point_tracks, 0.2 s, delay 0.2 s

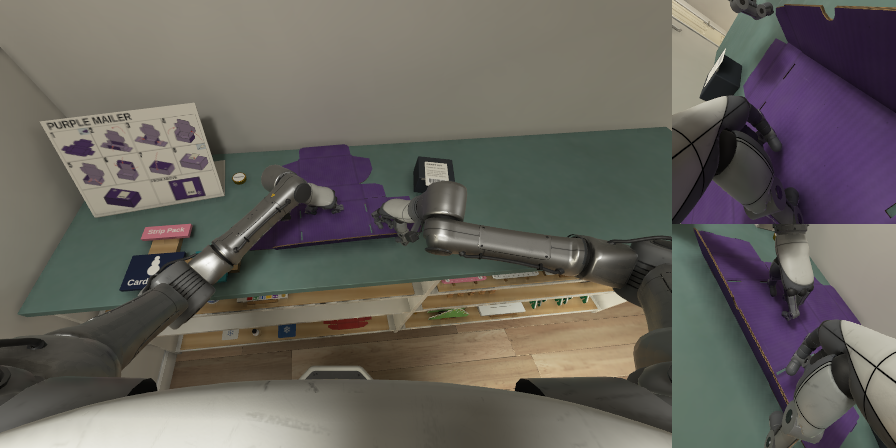R 150 29 736, 6 62 78, -64 -58 50, 29, tips 15 19 122, 17 83 123, 7 47 81, -11 43 72. L -40 -37 873, -1 33 94, -100 7 -3, 30, tips 14 -19 122, 16 -82 123, 7 -47 80, -11 -43 72. Base. Head 0 55. Camera 704, 0 -57 -82
0: (393.1, 204.8, 0.642)
1: (394.7, 238.7, 0.724)
2: (381.6, 228.2, 0.748)
3: (0.015, 0.019, 0.122)
4: (0.017, 0.083, 0.123)
5: (0.007, 0.047, 0.081)
6: (-0.011, 0.043, 0.072)
10: (321.7, 196.8, 0.759)
11: (315.8, 212.6, 0.872)
12: (330.6, 211.6, 0.873)
13: (0.014, -0.019, 0.122)
14: (0.016, -0.082, 0.123)
15: (0.007, -0.047, 0.080)
16: (-0.011, -0.043, 0.072)
base: (0.000, 0.000, 0.000)
head: (0.000, 0.963)

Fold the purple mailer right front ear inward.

0: (395.7, 206.9, 0.644)
1: (397.6, 240.9, 0.724)
2: (384.2, 230.7, 0.749)
3: (0.015, 0.018, 0.122)
10: (321.2, 199.9, 0.768)
11: (315.8, 215.5, 0.880)
12: (330.6, 214.3, 0.881)
13: (0.014, -0.019, 0.125)
14: (0.016, -0.082, 0.124)
15: (0.007, -0.047, 0.081)
